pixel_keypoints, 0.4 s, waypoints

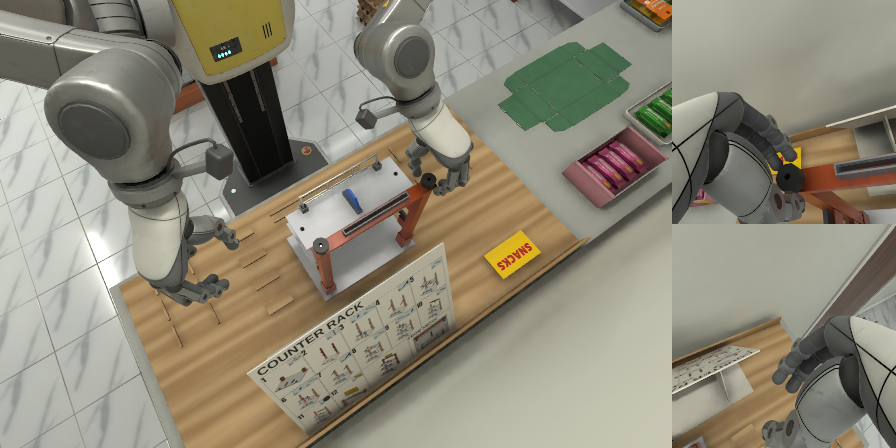R -150 52 477, 31 21 93, -38 92 -8, 37, tips 14 24 134, 26 77 136, 7 78 135, -11 43 71. L 168 -82 645, 1 39 92, -82 -52 23, 32, tips 15 -27 134, 26 -75 136, 7 -75 136, -11 -44 71. Base. Camera 1701, -2 -38 -92

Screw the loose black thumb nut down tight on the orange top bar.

R317538500396527500378587500t500500500i500500500m501499499r500500500 L609371501576436489606426513t500501500r500500500 B500501500
